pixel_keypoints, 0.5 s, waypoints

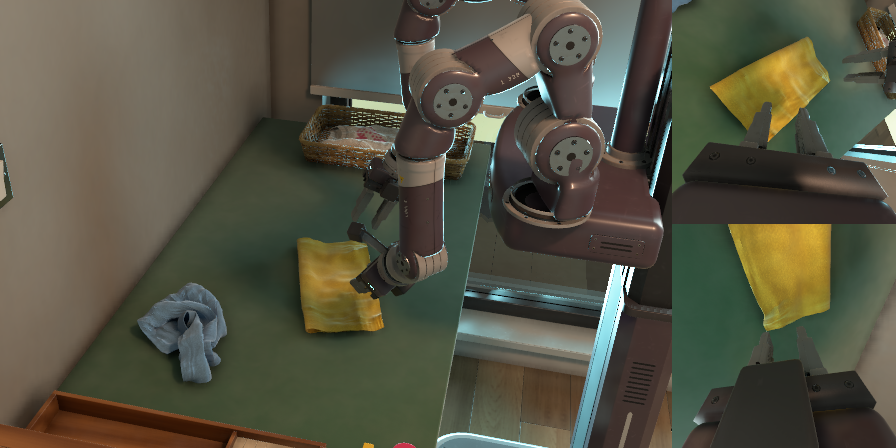R 62 -13 1703, -46 75 48, -89 -37 -27, 36. L 55 94 1481, -34 20 92, 69 -61 39, 35. Base. Camera 1744, 2 -85 -53

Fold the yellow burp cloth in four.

R552410495542490494517475500 L549509521516541508510577498 B500500500
